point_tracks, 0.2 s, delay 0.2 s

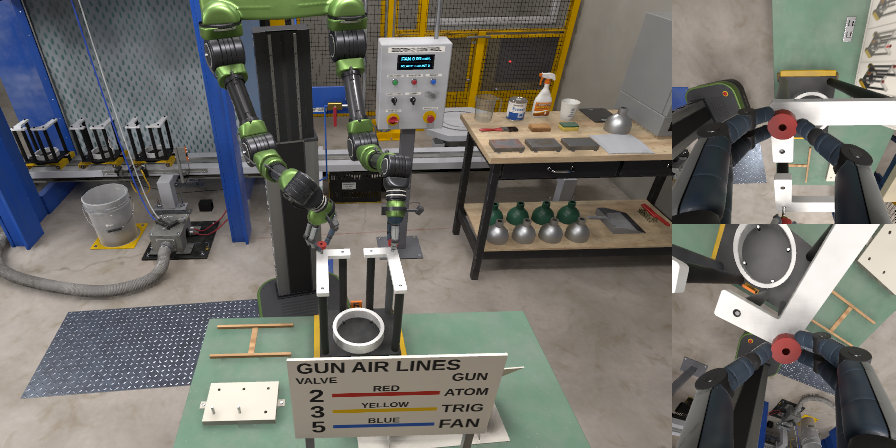R -44 61 1442, -1 83 56, -78 34 -52, 23, tips 0 -20 144, 12 20 146, -12 20 146. L 181 54 1443, 2 82 57, -6 57 -82, 23, tips 0 21 145, 12 -19 146, -12 -20 146. Base. Camera 1221, -2 -83 -56
0: (320.5, 210.2, 1.375)
1: (326.3, 240.1, 1.453)
2: (315.4, 245.0, 1.431)
3: (0.000, -0.020, 0.144)
4: (0.012, 0.020, 0.146)
5: (-0.012, 0.020, 0.146)
10: (394.6, 208.1, 1.375)
11: (392.8, 244.4, 1.425)
12: (392.2, 236.2, 1.460)
13: (0.000, 0.021, 0.145)
14: (0.012, -0.019, 0.146)
15: (-0.012, -0.020, 0.146)
base: (0.000, 0.000, 0.000)

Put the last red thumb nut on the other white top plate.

0: (320.6, 214.3, 1.383)
1: (324.5, 244.7, 1.457)
2: (317.4, 247.9, 1.442)
3: (0.000, -0.007, 0.140)
4: (0.012, 0.007, 0.142)
5: (-0.012, 0.008, 0.142)
10: (394.2, 212.1, 1.383)
11: (392.3, 246.5, 1.440)
12: (392.0, 241.2, 1.463)
13: (0.000, 0.008, 0.141)
14: (0.012, -0.008, 0.143)
15: (-0.012, -0.007, 0.142)
